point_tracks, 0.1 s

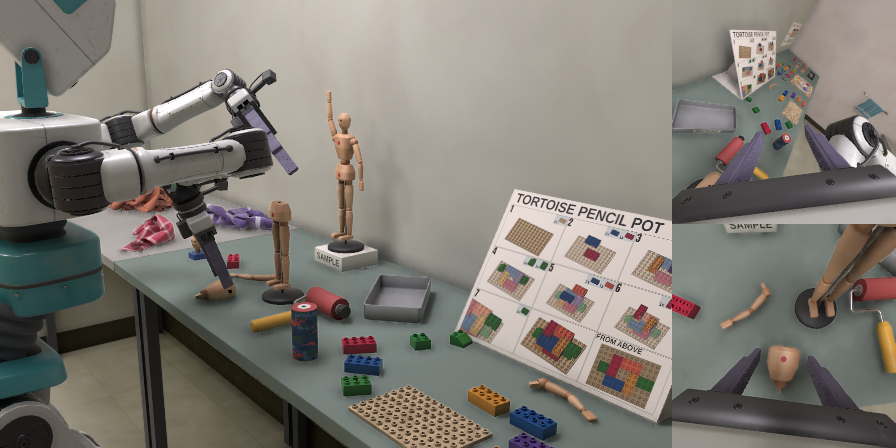R -263 120 1684, 33 88 35, 37 23 -90, 85. L -109 -136 1505, 51 67 -54, -32 -43 -84, 75. Base. Camera 576, -1 -97 -24
0: (200.7, 229.5, 1.641)
1: (216.1, 268.6, 1.731)
2: (226.3, 281.8, 1.636)
10: (255.9, 122.0, 1.570)
11: (273.1, 145.0, 1.465)
12: (290.8, 168.1, 1.546)
base: (0.000, 0.000, 0.000)

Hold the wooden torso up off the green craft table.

0: (202.5, 236.8, 1.646)
1: (217.7, 275.3, 1.735)
2: (228.1, 288.9, 1.641)
10: (255.9, 122.0, 1.570)
11: (273.1, 144.9, 1.465)
12: (290.8, 168.1, 1.545)
